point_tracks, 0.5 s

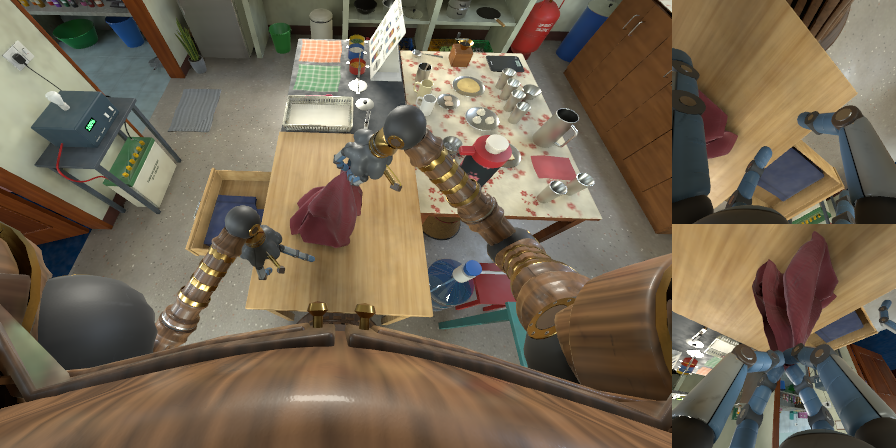R 44 -171 750, -32 7 94, -94 -12 -31, 5, tips 0 -10 175, 12 -2 176, 1 15 174, -11 -1 175. L -227 119 855, 0 44 90, -5 90 -44, 60, tips 0 40 179, 144 0 160, 0 -40 179, -145 0 159. Base. Camera 1077, 0 -44 -90
0: (366.9, 154.1, 0.637)
1: (353.2, 167.9, 0.754)
2: (345.6, 166.3, 0.746)
3: (0.000, -0.010, 0.175)
4: (0.012, -0.002, 0.176)
5: (0.001, 0.015, 0.174)
6: (-0.011, -0.001, 0.175)
10: (260.3, 245.0, 0.747)
11: (267.8, 268.6, 0.837)
12: (271.6, 246.5, 0.873)
13: (0.000, 0.040, 0.179)
14: (0.144, 0.000, 0.160)
15: (0.000, -0.040, 0.179)
16: (-0.145, 0.000, 0.159)
base: (0.000, 0.000, 0.000)

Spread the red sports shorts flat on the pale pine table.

0: (374.5, 138.1, 0.578)
1: (354.2, 150.8, 0.692)
2: (347.9, 149.0, 0.684)
3: (0.000, 0.002, 0.167)
4: (-0.011, 0.000, 0.161)
5: (0.000, -0.005, 0.162)
6: (0.011, 0.000, 0.160)
10: (260.3, 244.9, 0.747)
11: (267.8, 268.5, 0.837)
12: (271.6, 246.4, 0.873)
14: (0.147, 0.000, 0.157)
16: (-0.147, 0.000, 0.158)
